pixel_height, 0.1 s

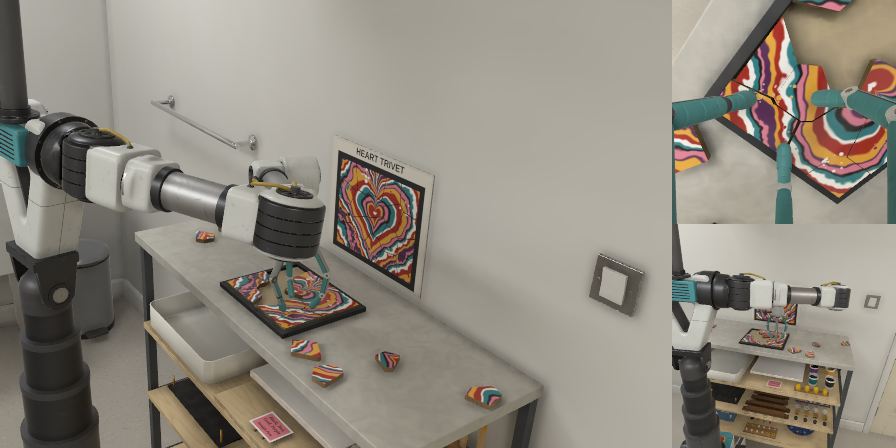R -46 749 1351, 0 100 1, 67 -1 74, 59, tips 0 -36 199, 31 18 200, -31 18 200. Base. Camera 792, 2 38 92, 100 -6 0

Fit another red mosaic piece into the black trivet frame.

R299317046499491500501t500499500i500500500m500499500 B500500500
